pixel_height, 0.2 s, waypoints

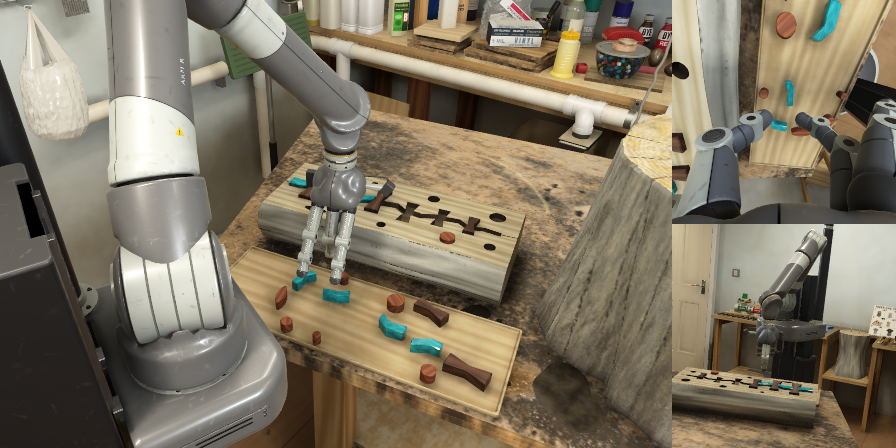R 6 654 879, -1 100 -5, -31 -5 -95, 31, tips 0 -28 176, 30 118 163, 0 26 178, -30 125 156. Base. Camera 794, 0 57 82, 100 0 0

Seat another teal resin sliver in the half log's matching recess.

R335265097498501501500t500500500i500505495m500500500r500499501 B500500500
